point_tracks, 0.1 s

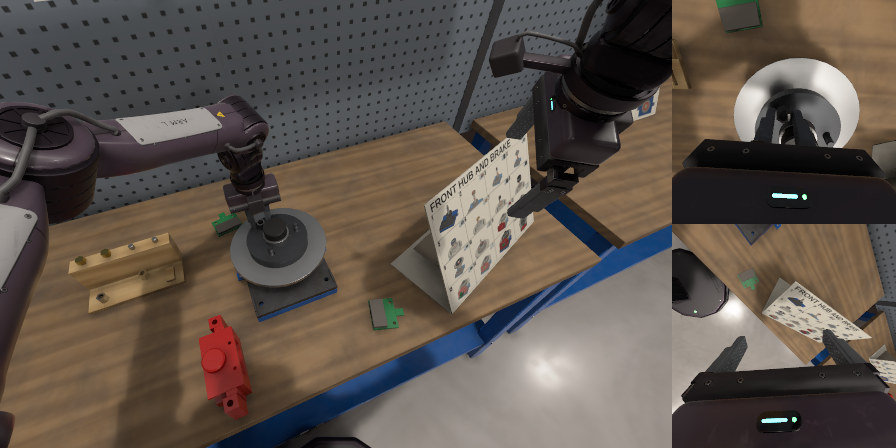R 234 -71 402, 0 38 92, 19 -91 38, 110. L -182 -6 760, 0 63 77, 93 -28 22, 25. Base. Head 0 50. Camera 719, 0 -63 -77
0: (587.7, 96.1, 0.291)
1: (519.6, 212.5, 0.378)
2: (516.8, 126.8, 0.426)
10: (249.1, 184.2, 0.667)
11: (268.9, 217.9, 0.765)
12: (250.4, 223.0, 0.755)
base: (0.000, 0.000, 0.000)
head: (-0.001, 0.879)

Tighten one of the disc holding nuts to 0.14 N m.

0: (587.4, 96.1, 0.291)
1: (519.4, 212.6, 0.377)
2: (516.6, 126.9, 0.426)
10: (249.1, 184.1, 0.668)
11: (267.5, 215.7, 0.770)
12: (251.5, 225.1, 0.751)
